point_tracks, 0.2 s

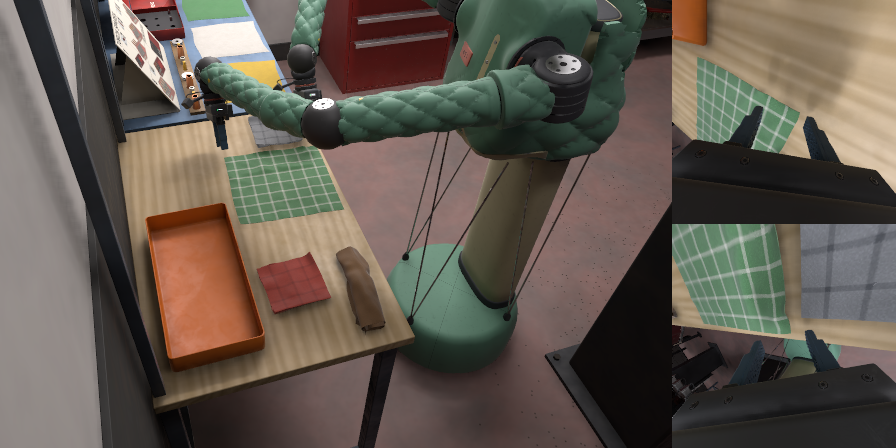R -79 -296 1819, 11 94 31, -38 -25 89, 58. L -339 -238 1744, 10 94 31, -37 -26 89, 58. Base. Camera 2011, 5 -69 -72
0: (304.6, 88.2, 1.782)
1: (313.8, 128.8, 1.785)
2: (305.3, 126.2, 1.854)
10: (214.3, 102.4, 1.707)
11: (218.5, 141.3, 1.779)
12: (223.6, 144.8, 1.709)
base: (0.000, 0.000, 0.000)

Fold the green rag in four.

0: (302.7, 84.9, 1.765)
1: (312.9, 126.0, 1.777)
2: (301.9, 122.5, 1.841)
10: (216.1, 99.6, 1.686)
11: (219.2, 137.9, 1.764)
12: (227.5, 142.6, 1.700)
